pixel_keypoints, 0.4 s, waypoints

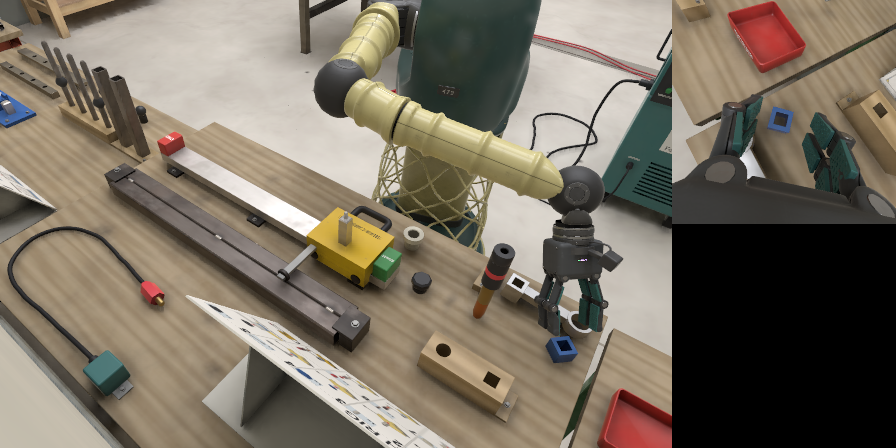R 416 172 791, 5 98 16, -99 7 -9, 64. Base. Camera 1611, 1 -70 -71

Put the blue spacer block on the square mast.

R731594512752686511707693511
